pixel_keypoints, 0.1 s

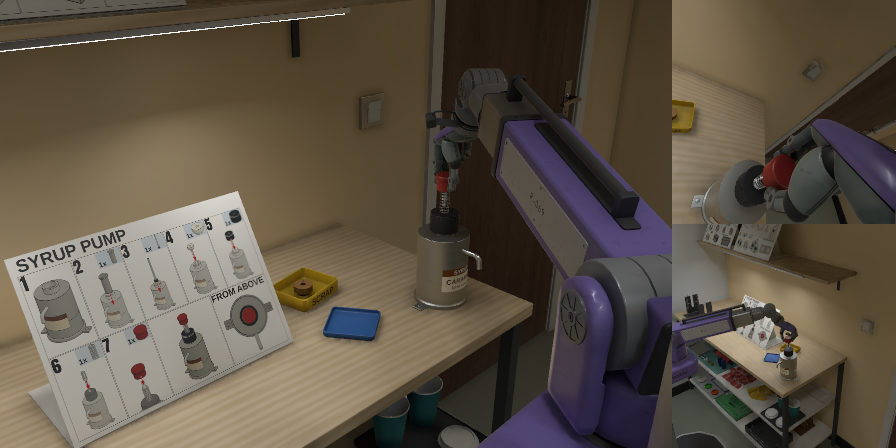R 216 -85 1311, 1 92 39, -20 -38 90, 34, tips 15 18 122, 25 67 124, 6 66 122, -8 29 65, -17 31 56. Base. Camera 697, -1 -92 -39

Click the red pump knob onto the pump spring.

R611344500613440498603426502t500497499i500506499m500505500r500500500l500500501 B500500500
